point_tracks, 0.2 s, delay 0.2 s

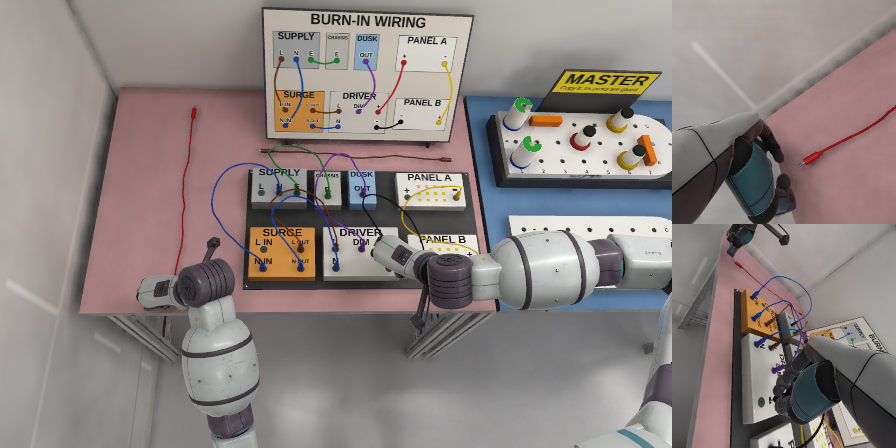R 133 84 1179, 12 13 98, -79 -59 17, 0, tips 21 46 153, 34 64 155, 9 68 154. L -382 182 1184, -8 42 90, 100 4 7, 10, tips 24 -37 134, 26 -79 136, 8 -54 93. Base. Camera 1201, 7 -41 -91
0: (392.3, 255.7, 1.061)
1: (396.2, 262.0, 1.177)
2: (389.1, 256.8, 1.181)
3: (0.021, 0.046, 0.153)
4: (0.034, 0.064, 0.155)
5: (0.009, 0.068, 0.154)
10: (158.2, 285.6, 1.075)
11: (176.9, 301.7, 1.185)
12: (163.8, 301.4, 1.183)
13: (0.024, -0.037, 0.134)
14: (0.026, -0.079, 0.136)
15: (0.008, -0.054, 0.093)
base: (0.000, 0.000, 0.000)

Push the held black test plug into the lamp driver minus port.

0: (392.4, 256.3, 1.065)
1: (396.1, 262.6, 1.181)
2: (389.1, 257.4, 1.185)
3: (0.022, 0.056, 0.150)
4: (0.032, 0.059, 0.153)
5: (0.008, 0.064, 0.152)
10: (158.3, 285.7, 1.075)
11: (176.9, 301.9, 1.185)
12: (164.0, 301.5, 1.183)
14: (0.026, -0.079, 0.135)
15: (0.009, -0.055, 0.093)
